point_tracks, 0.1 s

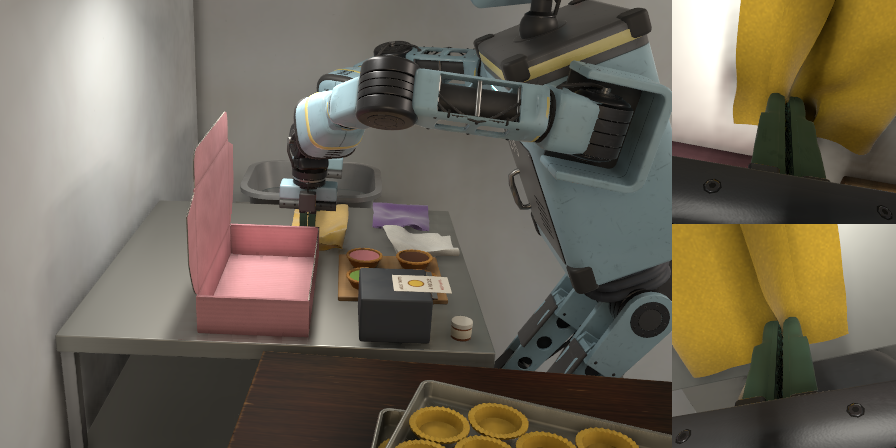R -47 -43 1739, -7 94 34, -100 -7 0, 2. L -59 32 1534, -5 93 36, 100 6 -1, 2. Base. Camera 580, 3 -94 -35
0: (317.5, 153.3, 1.698)
1: (319.2, 204.5, 1.739)
2: (309.6, 203.8, 1.739)
10: (308.2, 182.5, 1.491)
11: (311.2, 239.4, 1.534)
12: (300.4, 238.8, 1.534)
base: (0.000, 0.000, 0.000)

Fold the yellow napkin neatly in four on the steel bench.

0: (314.8, 154.0, 1.699)
1: (321.8, 205.1, 1.740)
2: (305.6, 204.5, 1.741)
10: (305.9, 182.9, 1.491)
11: (314.3, 239.9, 1.533)
12: (296.0, 239.2, 1.534)
